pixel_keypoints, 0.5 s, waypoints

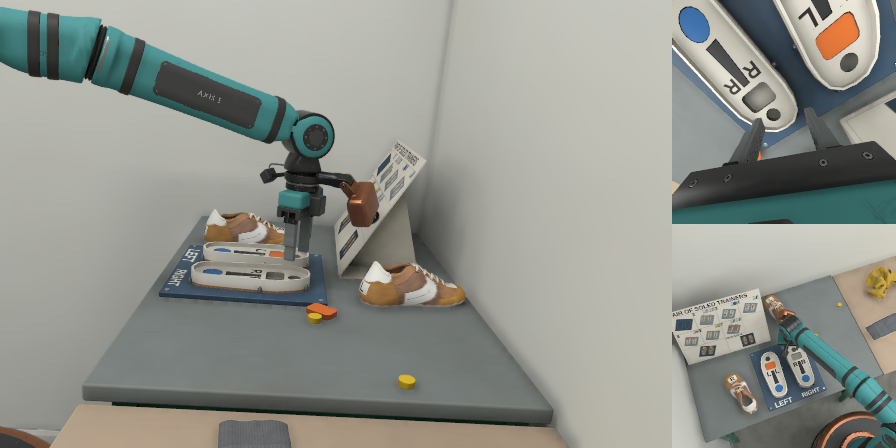R -76 50 1068, -10 96 24, 34 -20 92, 57. Camera 394, 10 -96 -24

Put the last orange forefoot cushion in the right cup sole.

R479466428482573430466552431
